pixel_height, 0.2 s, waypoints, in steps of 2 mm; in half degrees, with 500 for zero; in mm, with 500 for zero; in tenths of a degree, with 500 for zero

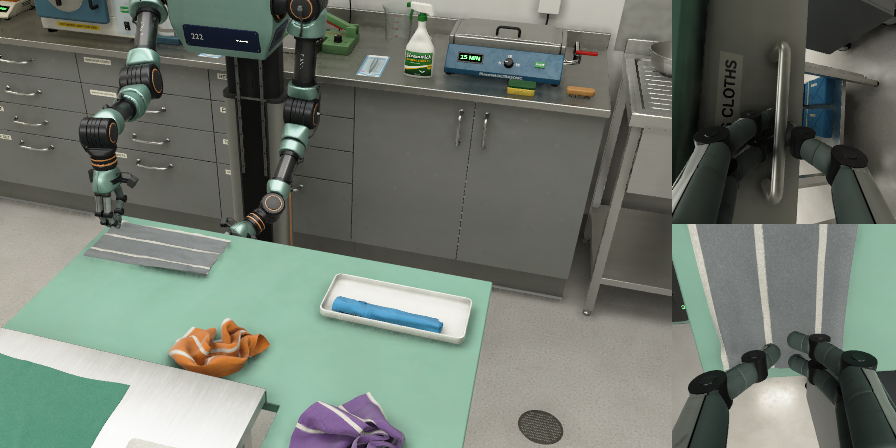R -541 968 1489, 2 100 -6, -26 -5 -96, 6, tips 0 -12 145, 12 11 147, -12 11 147. L -320 1131 1533, -64 31 -71, 9 94 33, 0, tips 0 2 144, 12 -9 146, -12 -3 144. Base. Camera 1884, 1 55 84, 100 -1 0

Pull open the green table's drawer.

R114218458500500500501t500500500i500500500m500500500 L212260376500500500501t500479486i500518491m500514493 B500500500
